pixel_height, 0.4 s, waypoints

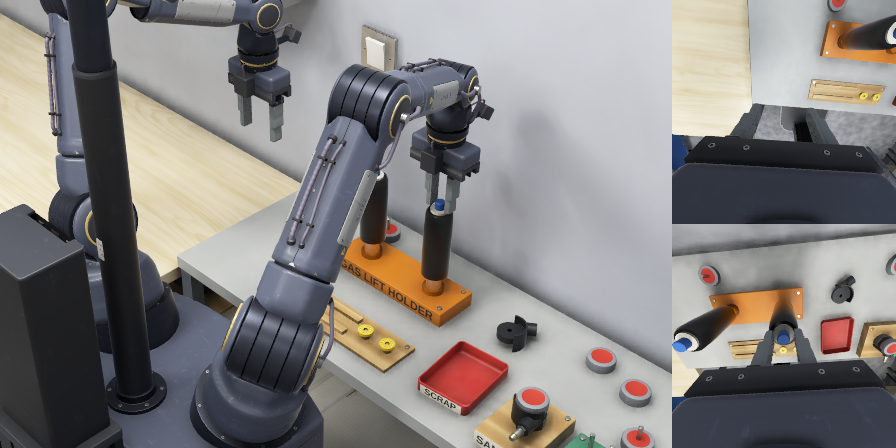R 191 1019 1501, 0 100 0, 72 0 -70, 29. L -120 956 1637, 0 100 0, 72 0 -70, 66. Base. Camera 1240, 1 58 81, 100 -1 0

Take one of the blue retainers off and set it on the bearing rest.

R440198226500500500471 L260125284500500500500 B500500500
